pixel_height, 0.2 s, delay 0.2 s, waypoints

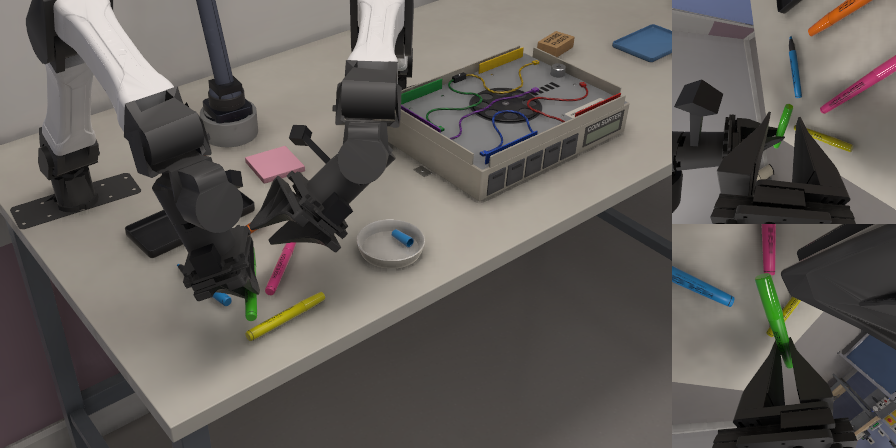R -125 750 874, 36 92 -13, 93 -36 4, 14. L -107 718 956, -72 64 -27, 63 76 13, 34. Camera 822, -1 60 80, 100 2 0

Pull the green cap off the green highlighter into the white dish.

R248287072500499500490 L253250076501502501484
